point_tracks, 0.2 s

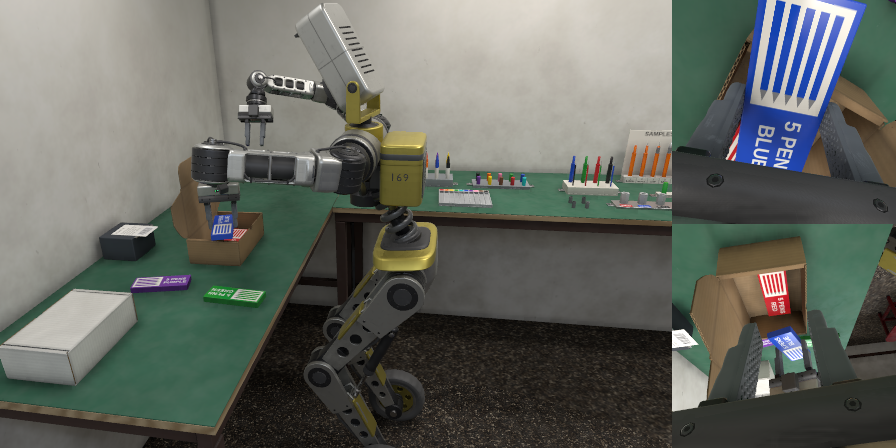R -270 -272 1695, -2 99 -10, 100 2 -7, 36. L -322 -1 1454, 3 92 38, -99 8 -12, 57. Base. Camera 1432, -3 -92 -38
0: (255.2, 106.0, 1.707)
1: (245.4, 141.1, 1.697)
2: (262.1, 141.2, 1.693)
10: (217.2, 182.3, 1.409)
11: (208.2, 223.6, 1.450)
12: (235.8, 221.5, 1.459)
base: (0.000, 0.000, 0.000)

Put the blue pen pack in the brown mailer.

0: (244.2, 103.6, 1.708)
1: (232.2, 136.5, 1.680)
2: (248.9, 136.8, 1.675)
10: (220.7, 177.0, 1.462)
11: (212.8, 216.1, 1.510)
12: (237.7, 215.8, 1.506)
